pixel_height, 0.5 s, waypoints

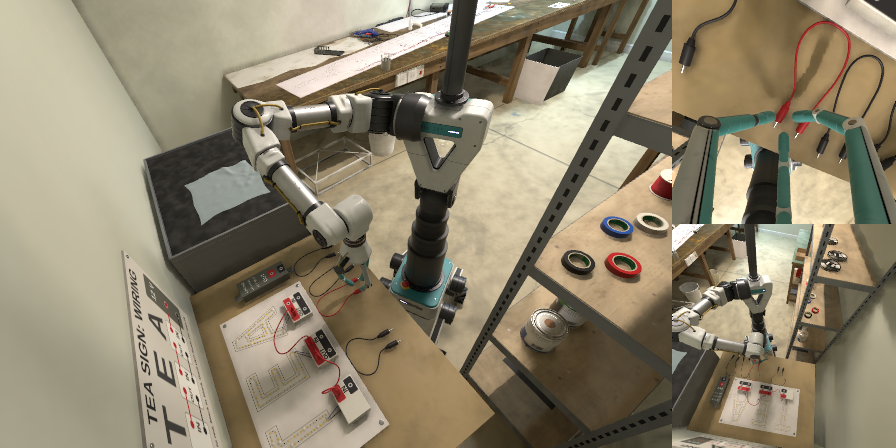R -18 795 510, 0 100 0, -46 0 89, 26, tips 0 -20 199, 17 10 199, -17 9 199. Base. Camera 835, -8 72 69, 99 11 0

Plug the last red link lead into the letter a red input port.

R358288009500499499499t500501501i500500500m500500500
